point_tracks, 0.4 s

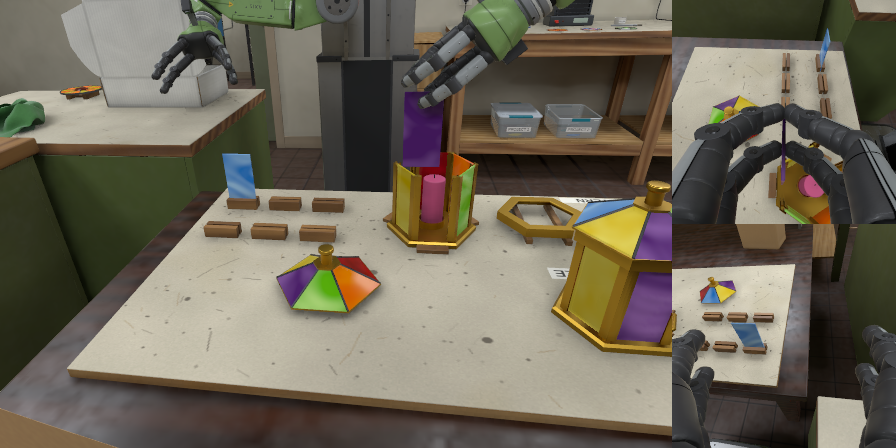R -287 -302 906, 6 85 -52, -99 11 7, 126, tips 18 -74 147, 18 74 147, -18 74 147, -18 -74 147. L 115 -188 610, -73 54 41, 14 -47 87, 0, tips 18 6 146, 18 -7 146, -18 -8 146, -18 8 146. Base. Camera 395, -4 -88 -48
0: (200.7, 38.5, 0.968)
1: (229.5, 71.1, 0.901)
2: (160.2, 80.2, 0.911)
3: (0.018, -0.074, 0.147)
4: (0.018, 0.074, 0.147)
5: (-0.018, 0.074, 0.147)
6: (-0.018, -0.074, 0.147)
10: (495.2, 24.1, 0.560)
11: (418.0, 85.5, 0.619)
12: (418.3, 88.5, 0.601)
13: (0.018, 0.006, 0.146)
14: (0.018, -0.007, 0.146)
15: (-0.018, -0.008, 0.146)
16: (-0.018, 0.008, 0.146)
base: (0.000, 0.000, 0.000)

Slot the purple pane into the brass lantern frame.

0: (200.8, 38.5, 0.969)
1: (229.6, 71.1, 0.901)
2: (160.3, 80.2, 0.911)
10: (516.6, 30.8, 0.560)
11: (437.6, 91.9, 0.619)
12: (438.4, 95.2, 0.601)
13: (0.018, 0.004, 0.145)
14: (0.018, -0.003, 0.145)
15: (-0.018, -0.003, 0.144)
16: (-0.018, 0.004, 0.144)
